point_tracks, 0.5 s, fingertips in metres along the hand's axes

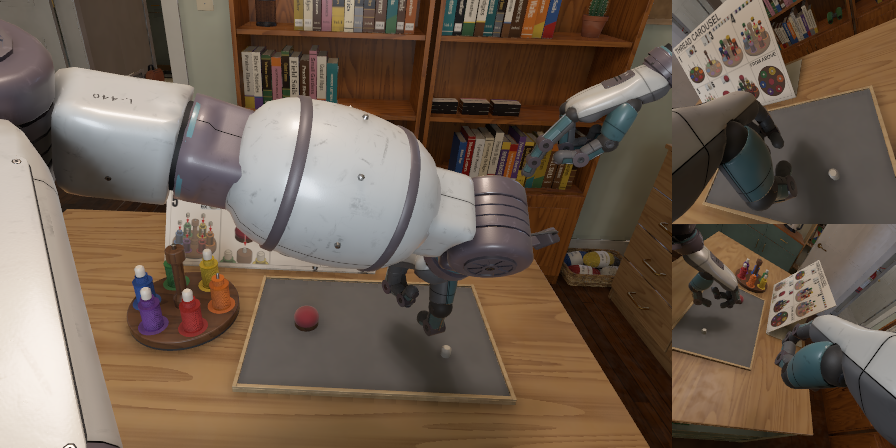R 392 -85 720, -3 86 51, -95 -18 25, 0, tips 44 96 117, 40 136 150, 8 50 80. L 114 135 661, -3 86 51, 44 47 -77, 11, tips 24 -36 133, 26 -80 135, 8 -54 93. Camera 530, 3 -86 -50
0: (602.7, 95.9, 0.659)
1: (584.7, 171.6, 0.717)
2: (571.2, 169.7, 0.722)
3 thumb: (0.044, 0.096, 0.117)
4 index: (0.040, 0.136, 0.150)
5 middle: (0.008, 0.050, 0.080)
10: (422.7, 246.9, 0.600)
11: (417.7, 320.7, 0.650)
12: (406.0, 307.8, 0.673)
13 thumb: (0.024, -0.036, 0.133)
14 index: (0.026, -0.080, 0.135)
15 middle: (0.008, -0.054, 0.093)

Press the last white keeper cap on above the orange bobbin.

0: (602.9, 95.9, 0.659)
1: (584.8, 171.6, 0.717)
2: (571.4, 169.7, 0.722)
4 index: (0.040, 0.136, 0.149)
5 middle: (0.008, 0.049, 0.080)
10: (457.8, 270.9, 0.615)
11: (450.5, 341.7, 0.664)
12: (440.0, 327.7, 0.689)
13 thumb: (0.025, -0.036, 0.133)
